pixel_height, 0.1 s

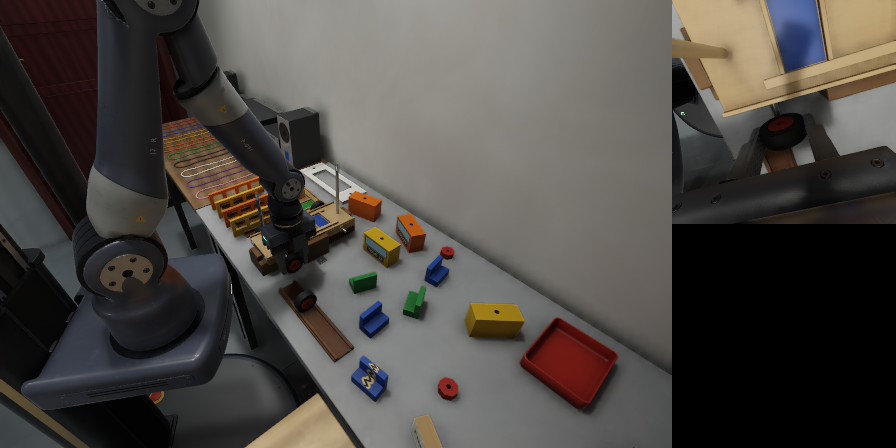R -109 543 548, 0 100 1, 80 0 59, 46. Base. Camera 594, -1 62 79, 100 2 0

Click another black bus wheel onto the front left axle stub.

R291261052500500500491 B500500500
